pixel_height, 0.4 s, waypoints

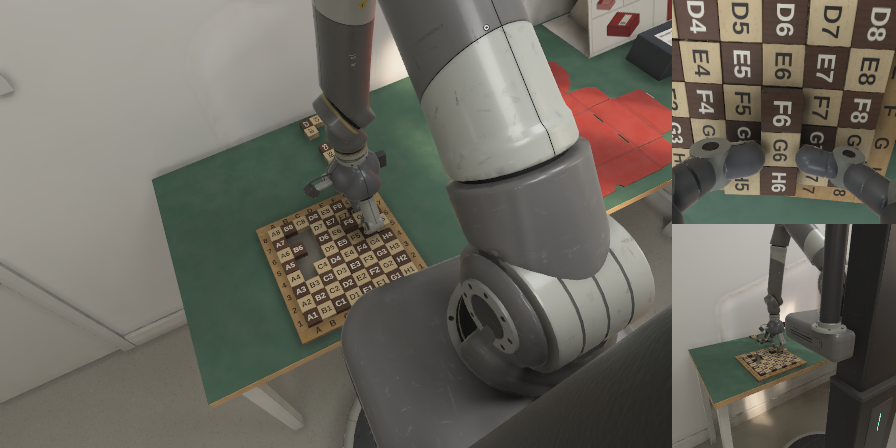R -32 739 508, 3 100 -6, -41 7 91, 21, tips 0 -26 158, 30 127 155, 0 19 160, -30 126 156. Base. Camera 775, -10 83 55, 99 12 0

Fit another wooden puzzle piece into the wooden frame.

R361216033509500504486t500506497i500500500m500490495r500500500 B500500500
